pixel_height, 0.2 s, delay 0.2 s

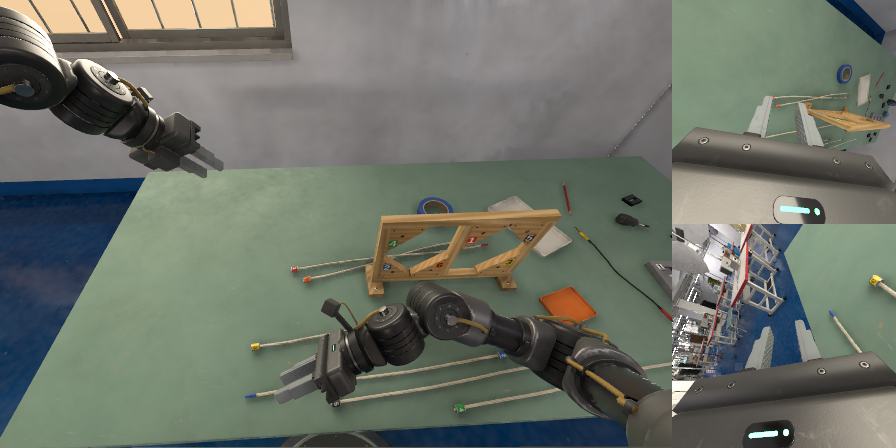R -85 556 108, -88 39 -29, 2 63 78, 32. L -253 372 459, 39 85 34, 91 -42 0, 33. Base. Head 0 50. Camera 725, 0 77 64, 100 0 0

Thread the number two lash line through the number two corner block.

R275386120543486489500 L208167353500500500500 B500500500 E499500
